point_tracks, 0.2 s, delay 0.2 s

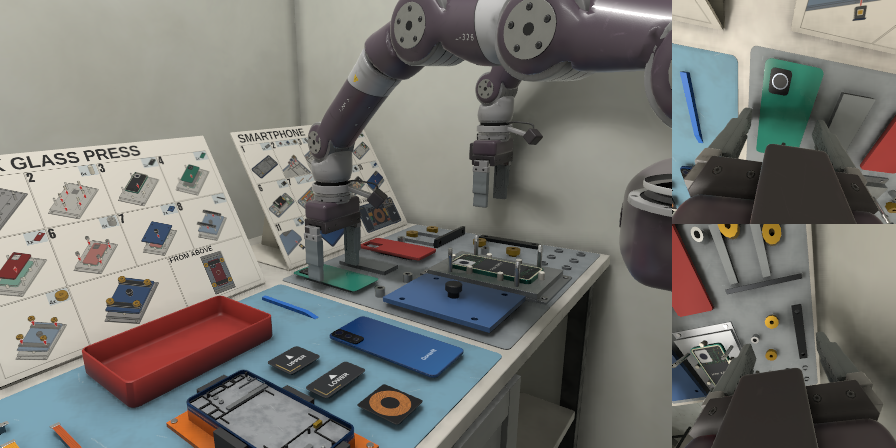R 330 -57 1027, 3 97 26, 66 -22 72, 88. L -2 74 872, 3 96 26, 66 -22 72, 88. Base. Camera 322, -4 -97 -25
0: (492.6, 139.2, 0.996)
1: (478.5, 200.6, 0.988)
2: (499.9, 191.8, 1.066)
10: (331.8, 199.4, 0.840)
11: (352.6, 256.2, 0.911)
12: (313.2, 272.8, 0.833)
base: (0.000, 0.000, 0.000)

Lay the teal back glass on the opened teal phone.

10: (331.9, 205.1, 0.842)
11: (352.6, 261.3, 0.913)
12: (313.3, 278.4, 0.835)
